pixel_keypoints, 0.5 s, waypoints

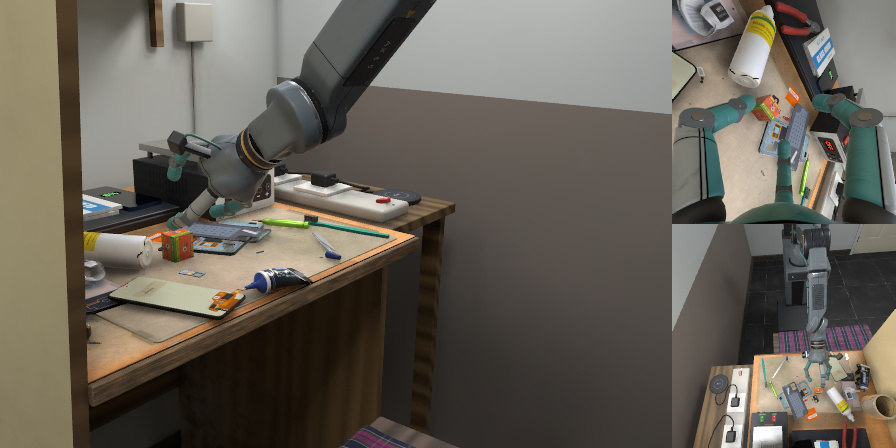R -204 -31 937, -68 40 62, 28 -64 71, 73, tips 0 -45 147, 38 22 147, -38 22 147. Camera 341, 3 -96 -29

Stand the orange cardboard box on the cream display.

R393443526332523529358469519t500505500i495497500m503498500
